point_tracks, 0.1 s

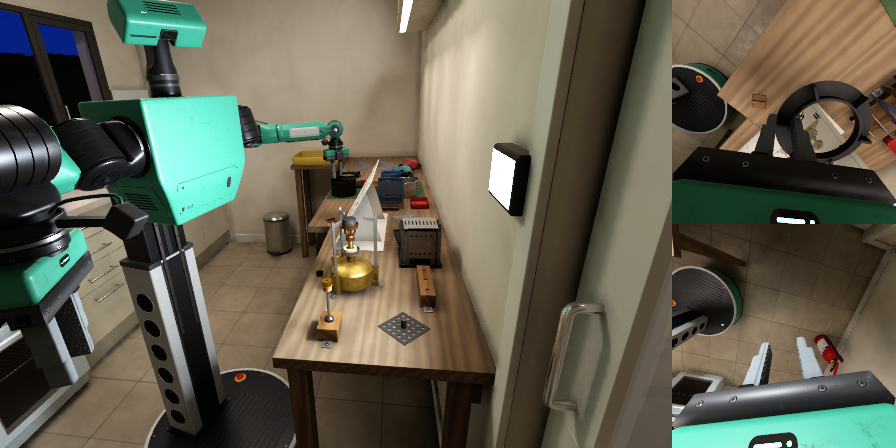R -270 137 351, 4 93 35, 28 33 -90, 34. L 5 -228 1604, 5 93 37, 91 -19 37, 20. Base. Camera 566, -5 -93 -36
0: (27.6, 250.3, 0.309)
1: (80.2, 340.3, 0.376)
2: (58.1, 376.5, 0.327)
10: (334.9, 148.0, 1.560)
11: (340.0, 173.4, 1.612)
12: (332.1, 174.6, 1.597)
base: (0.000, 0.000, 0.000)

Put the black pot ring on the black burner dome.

0: (27.2, 250.8, 0.309)
1: (80.0, 340.6, 0.376)
2: (57.8, 376.9, 0.327)
10: (337.3, 140.2, 1.495)
11: (340.5, 167.2, 1.542)
12: (336.5, 167.8, 1.535)
